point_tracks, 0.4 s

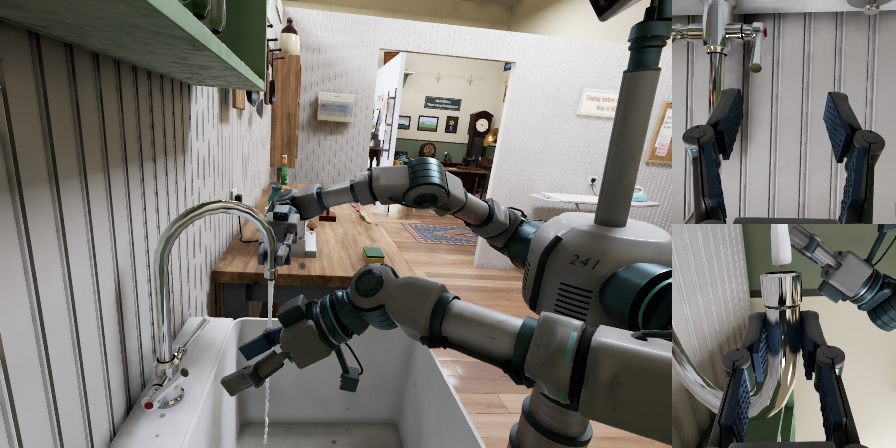R -123 61 670, -5 48 -87, 100 8 -2, 23. L -130 197 488, -86 48 18, -6 26 -96, 60. Base. Camera 1352, 8 -96 -27
0: (282.2, 224.4, 0.775)
1: (259.5, 254.2, 0.670)
2: (281.7, 256.0, 0.669)
10: (314.5, 328.0, 0.465)
11: (231.2, 385.1, 0.449)
12: (249.8, 347.4, 0.526)
base: (0.000, 0.000, 0.000)

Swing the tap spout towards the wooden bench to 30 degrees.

0: (280.8, 224.6, 0.775)
1: (259.2, 254.4, 0.671)
2: (276.2, 255.9, 0.669)
10: (313.4, 328.9, 0.465)
11: (230.0, 386.3, 0.449)
12: (248.8, 348.3, 0.526)
